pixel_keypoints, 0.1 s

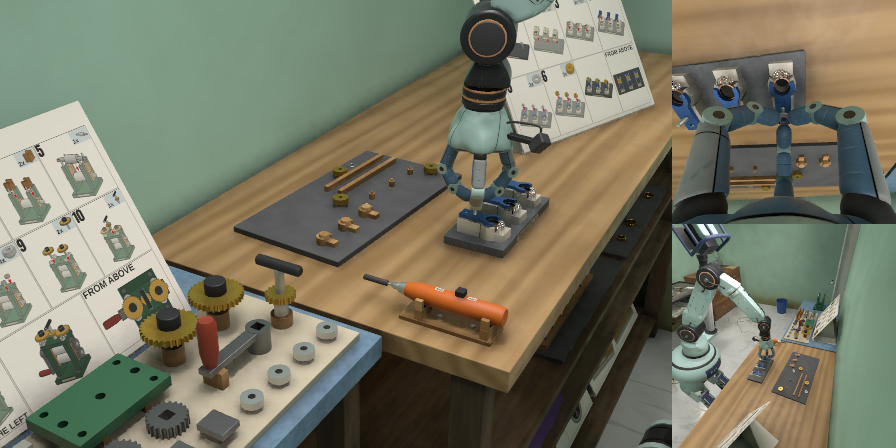R 204 -32 1189, 0 89 46, -93 17 -32, 12, tips 0 -14 132, 12 7 133, -12 7 133. Base. Camera 584, -2 -89 -46

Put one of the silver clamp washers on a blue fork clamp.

R643356502643470500632473503t500503498i495497496m505497496 B500500500
